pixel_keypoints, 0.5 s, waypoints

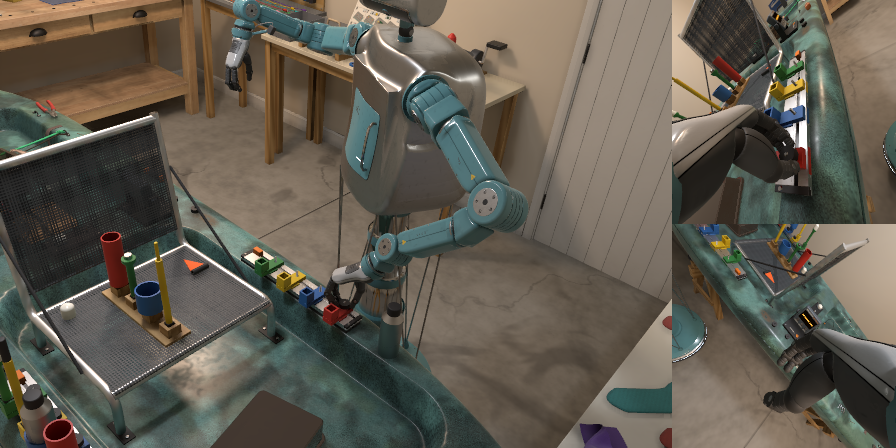R -295 -451 2006, 11 66 75, -55 67 -51, 44, tips 15 17 125, 23 76 125, 7 76 126. L 23 195 1579, -6 83 56, 98 16 -13, 20, tips 14 -29 124, 24 -63 126, 6 -66 126. Base. Camera 1066, 6 -83 -55

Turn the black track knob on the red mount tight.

R398239500412280499402295501t500500500i501500500m500500500 L512559500512618498503613501t502487497i498507498m500507498 B500500501
